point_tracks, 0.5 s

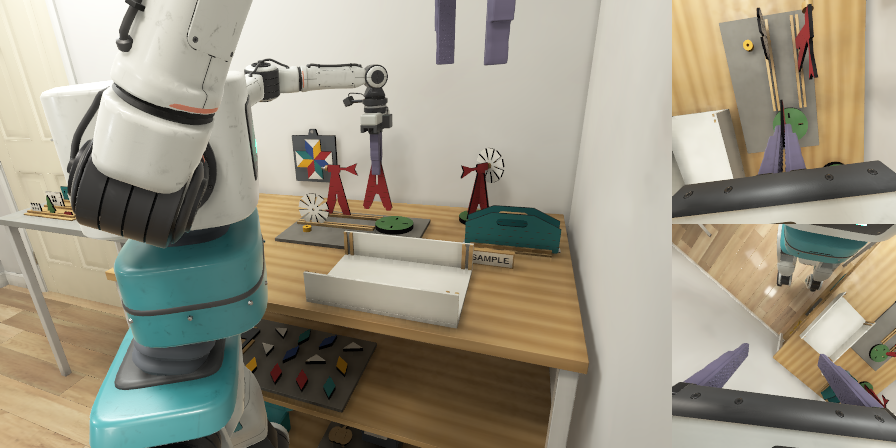R 168 -216 540, 7 93 37, -18 -35 92, 128. L 120 -158 1236, 6 93 36, 38 -36 85, 5. Base. Camera 1311, -7 -93 -37
0: (471.3, -56.5, 0.495)
1: (497.3, 52.4, 0.472)
2: (442.9, 54.4, 0.608)
10: (374.8, 127.4, 1.193)
11: (377.2, 167.8, 1.247)
12: (374.6, 170.0, 1.225)
base: (0.000, 0.000, 0.000)

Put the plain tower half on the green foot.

0: (471.4, -56.6, 0.495)
1: (497.2, 52.5, 0.472)
2: (442.8, 54.3, 0.608)
10: (391.4, 128.9, 1.188)
11: (393.3, 169.5, 1.240)
12: (391.5, 171.3, 1.223)
